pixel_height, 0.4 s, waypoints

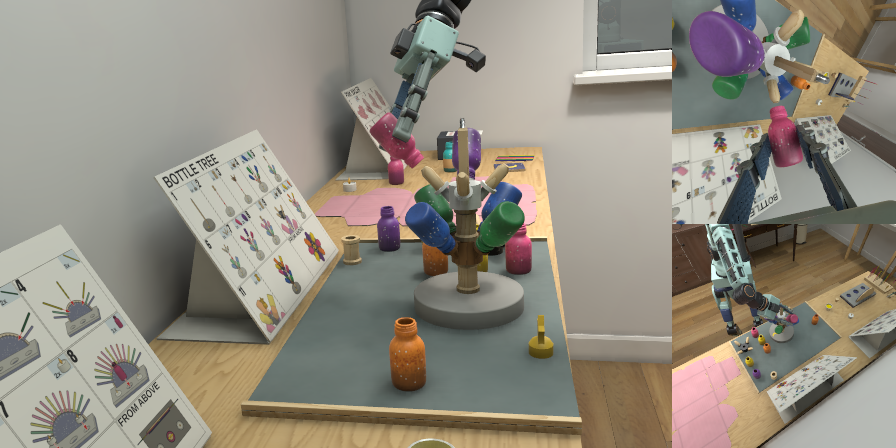R 79 168 1041, -39 73 -56, 34 -45 -82, 43. Base. Camera 458, -2 28 96, 100 8 0

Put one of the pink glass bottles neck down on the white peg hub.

R409143272501500500490
